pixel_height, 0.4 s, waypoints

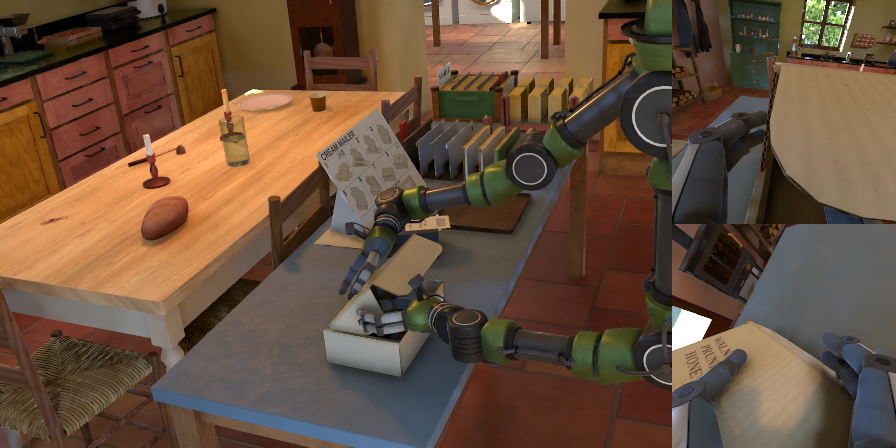R -52 811 1447, -57 63 -54, -22 51 83, 81, tips 0 -50 145, 12 48 147, -12 48 146. L -18 786 1311, -90 10 42, 42 0 91, 5, tips 0 -4 141, 12 -25 146, -12 -26 146. Base. Camera 915, -4 41 91, 99 11 0

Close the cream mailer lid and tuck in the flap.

R352288105500500500498t500502500i500499500m500500500 L383313131500500500528t500528503i500501500m500501500 B500500500
